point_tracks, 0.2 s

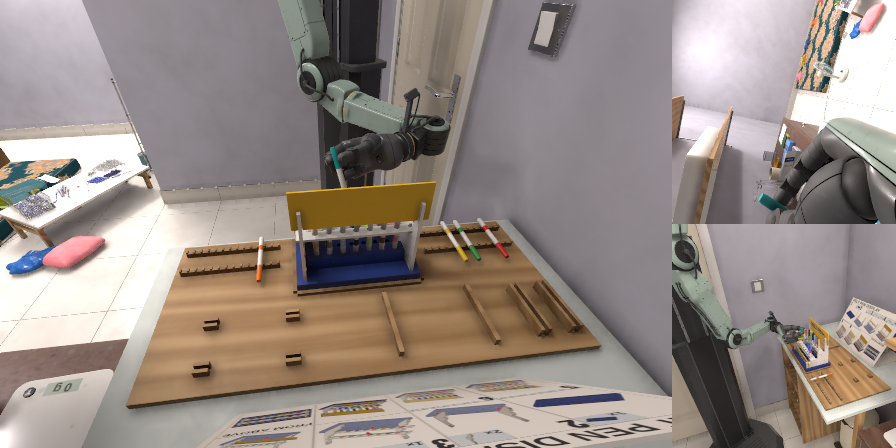R 5 -120 583, -44 36 -82, -85 11 51, 0, tips 20 44 148, 21 70 150, 8 53 78, -13 51 69. Base. Camera 489, -1 -79 -62
0: (361.8, 147.6, 0.681)
1: (342.2, 157.2, 0.578)
2: (333.0, 159.5, 0.588)
3: (0.020, 0.044, 0.148)
4: (0.021, 0.070, 0.150)
5: (0.008, 0.053, 0.078)
6: (-0.013, 0.051, 0.069)
base: (0.000, 0.000, 0.000)

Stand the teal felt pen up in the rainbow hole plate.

0: (362.0, 146.6, 0.673)
1: (343.5, 161.5, 0.573)
2: (333.8, 162.2, 0.582)
3: (0.022, 0.051, 0.146)
4: (0.022, 0.065, 0.149)
5: (0.008, 0.053, 0.077)
